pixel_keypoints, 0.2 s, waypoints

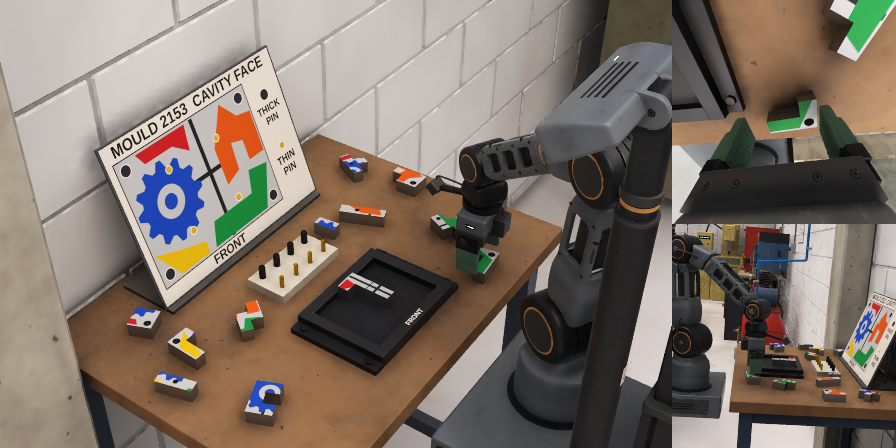R 250 47 1743, 1 78 62, 52 -54 67, 80. Base. Camera 1165, -2 -79 -62

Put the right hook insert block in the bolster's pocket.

R650457503634562503657515503 B500500500
